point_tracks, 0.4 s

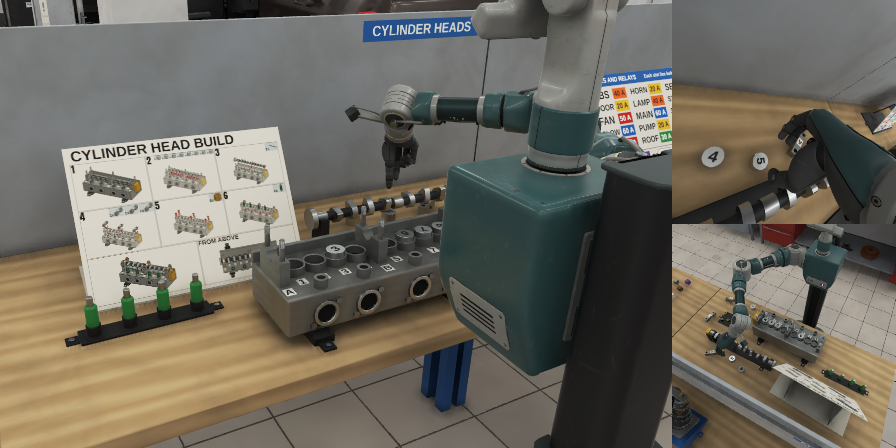R 129 -108 1511, -4 91 41, 19 -40 90, 46, tips 15 16 124, 23 77 125, 6 77 126, -10 40 66, -21 39 59. Base. Camera 640, 3 -91 -42
0: (393.8, 127.5, 1.462)
1: (388.2, 181.7, 1.482)
2: (391.4, 172.4, 1.541)
3: (0.015, 0.016, 0.124)
4: (0.023, 0.077, 0.125)
5: (0.006, 0.077, 0.126)
6: (-0.010, 0.040, 0.066)
7: (-0.021, 0.039, 0.059)
base: (0.000, 0.000, 0.000)

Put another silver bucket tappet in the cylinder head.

0: (393.1, 136.6, 1.473)
1: (387.5, 190.3, 1.494)
2: (390.8, 180.6, 1.553)
7: (-0.020, 0.038, 0.059)
